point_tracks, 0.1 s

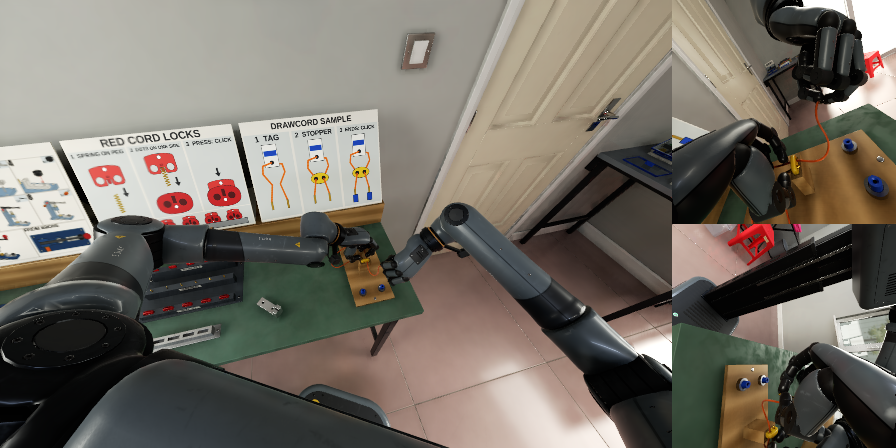R 145 128 627, -47 30 83, -57 61 -54, 0, tips 17 38 107, 24 51 109, 6 44 67, -13 42 60. L 85 104 713, 21 68 70, -87 46 -19, 4, tips 18 -32 107, 25 -61 109, 6 -44 74, -13 -40 66. Base. Head 15 49. Camera 1455, 0 -66 -75
0: (420.6, 262.2, 0.527)
1: (388.5, 266.3, 0.632)
2: (385.3, 271.5, 0.621)
3: (0.017, 0.038, 0.107)
4: (0.024, 0.051, 0.109)
5: (0.006, 0.044, 0.067)
6: (-0.013, 0.042, 0.060)
10: (356.3, 230.9, 0.629)
11: (358.4, 257.5, 0.710)
12: (364.8, 253.9, 0.715)
13: (0.018, -0.032, 0.107)
14: (0.025, -0.061, 0.109)
15: (0.006, -0.044, 0.074)
16: (-0.013, -0.040, 0.066)
base: (0.000, 0.000, 0.000)
head: (0.260, 0.850)

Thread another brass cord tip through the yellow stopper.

0: (420.5, 262.2, 0.527)
1: (388.5, 266.4, 0.632)
2: (385.3, 271.6, 0.621)
3: (0.018, 0.041, 0.106)
4: (0.023, 0.046, 0.105)
5: (0.006, 0.044, 0.066)
6: (-0.014, 0.042, 0.059)
10: (357.7, 232.1, 0.628)
11: (358.1, 256.6, 0.716)
12: (364.4, 252.6, 0.721)
13: (0.017, -0.032, 0.108)
